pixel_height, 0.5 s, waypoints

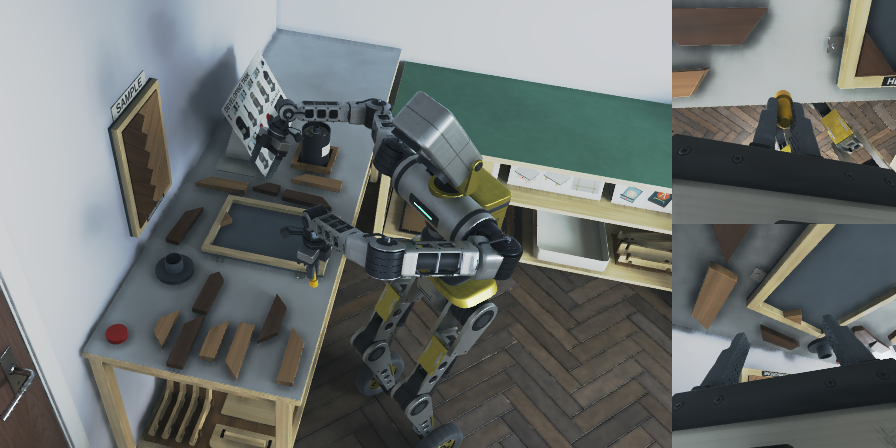R -157 1349 1684, -38 87 -32, 65 0 -76, 84. L 24 1383 1267, 0 100 0, 46 0 89, 15. Base. Camera 1506, 4 68 73, 100 -6 0

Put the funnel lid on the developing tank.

R220207122500508500500 L312271123500500500494
